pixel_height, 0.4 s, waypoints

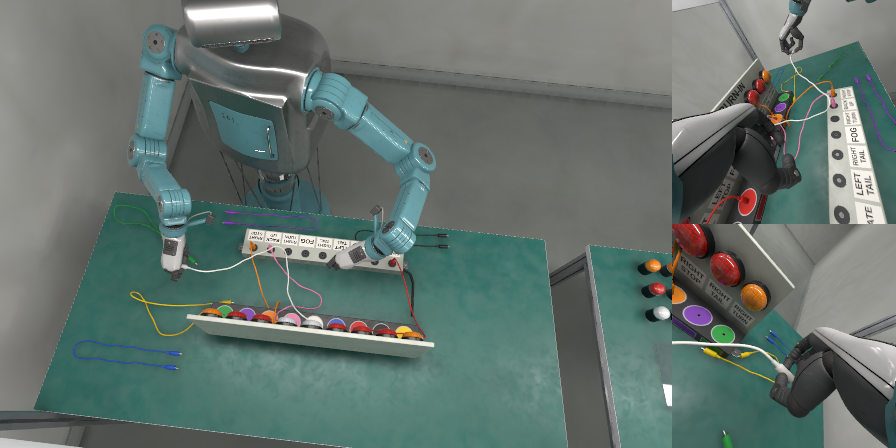R -394 1119 370, -8 100 1, -22 0 -98, 0, tips 19 37 105, 19 57 106, 6 45 63. L 57 1104 395, -12 97 23, 87 0 49, 10, tips 18 -29 106, 18 -65 107, 6 -44 74. Base. Camera 1293, 3 91 41, 100 -3 0

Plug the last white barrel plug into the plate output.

R181266175500500500501t503521487i504481487m500500500 L342258189500500500501t500500500i500500500m500500499 B498494460
